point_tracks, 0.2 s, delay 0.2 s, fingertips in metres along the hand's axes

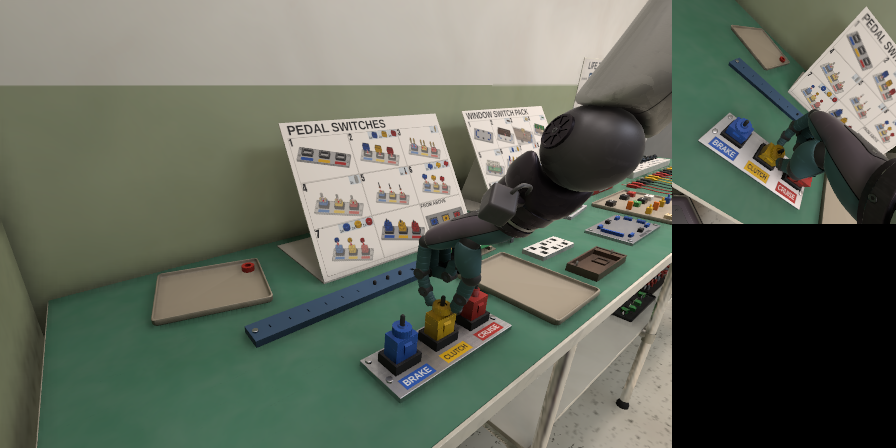R 140 99 463, 0 93 36, -66 -27 70, 6, tips 9 32 125, 20 63 125, 6 45 70, -10 42 62, -21 41 56. Base. Camera 330, 0 -93 -36
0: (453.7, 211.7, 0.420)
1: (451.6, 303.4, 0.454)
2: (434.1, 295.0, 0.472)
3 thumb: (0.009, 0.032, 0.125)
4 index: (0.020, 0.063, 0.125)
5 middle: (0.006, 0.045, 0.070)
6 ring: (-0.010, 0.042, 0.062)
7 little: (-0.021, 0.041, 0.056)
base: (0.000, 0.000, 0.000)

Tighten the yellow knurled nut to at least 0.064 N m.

0: (453.7, 212.0, 0.420)
1: (449.6, 302.7, 0.456)
2: (436.1, 296.2, 0.470)
3 thumb: (0.017, 0.031, 0.124)
4 index: (0.015, 0.065, 0.125)
